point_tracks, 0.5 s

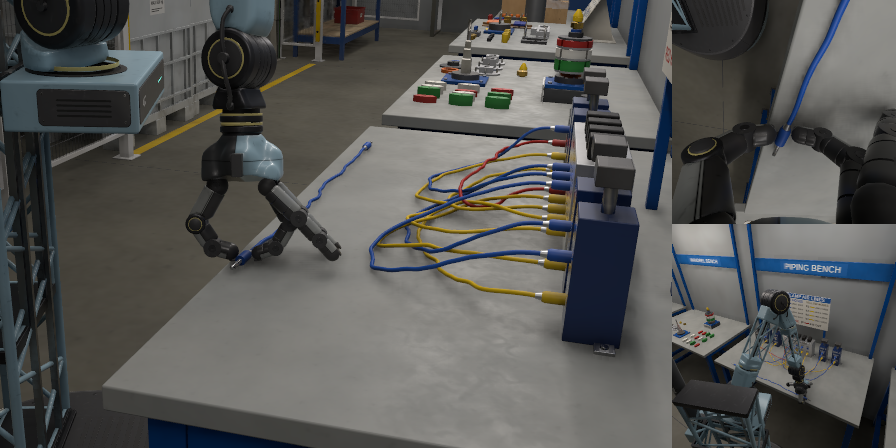R -129 48 1203, 1 99 14, 100 -1 -3, 18, tips 0 -22 157, 30 123 158, 0 19 160, -30 125 157. Base. Camera 1293, 4 -94 -33
0: (242.0, 172.6, 1.187)
1: (231.2, 256.9, 1.204)
2: (257.6, 256.7, 1.203)
3: (0.000, -0.022, 0.157)
4: (0.030, 0.123, 0.158)
5: (0.000, 0.019, 0.160)
6: (-0.030, 0.125, 0.157)
base: (0.000, 0.000, 0.000)

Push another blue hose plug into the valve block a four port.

0: (242.1, 173.1, 1.187)
1: (234.8, 257.4, 1.204)
2: (254.3, 257.2, 1.203)
3: (0.000, -0.018, 0.156)
4: (0.030, 0.123, 0.157)
5: (0.000, 0.011, 0.157)
6: (-0.030, 0.123, 0.159)
